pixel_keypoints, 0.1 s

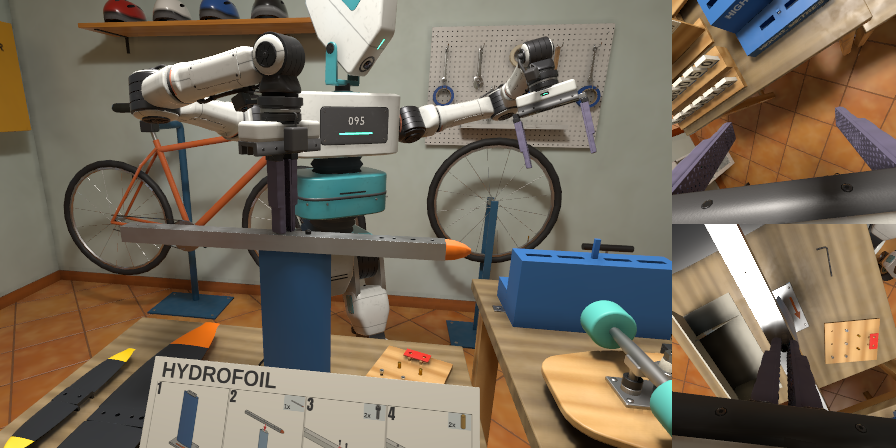R -87 1 678, -1 96 27, 68 -20 71, 9. L 542 -164 994, 22 98 0, -81 18 55, 128. Base. Camera 588, 1 -96 -27

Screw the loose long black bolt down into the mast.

R445390501442501504452498496 L710326500 B500500500
